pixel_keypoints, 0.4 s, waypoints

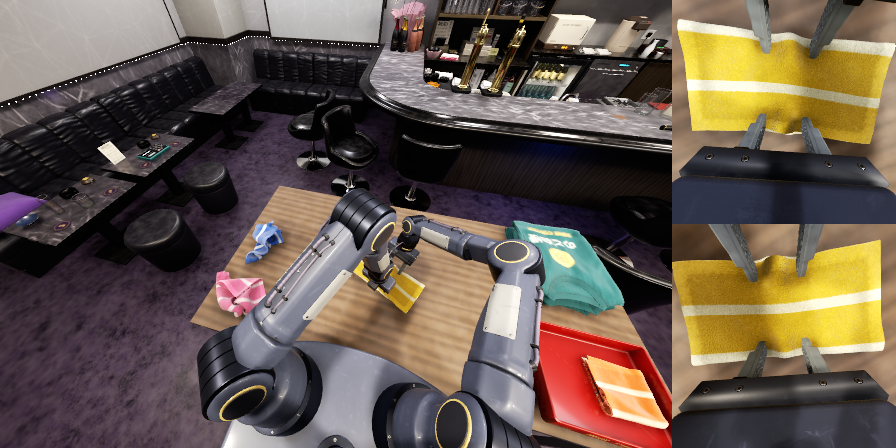R 235 173 907, -17 76 63, -73 -52 44, 50. L 164 231 857, 17 49 85, 74 51 -44, 50. Base. Camera 824, 0 -65 -76

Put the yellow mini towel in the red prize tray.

R567533504563570505550557500 L541576503547596505535582499
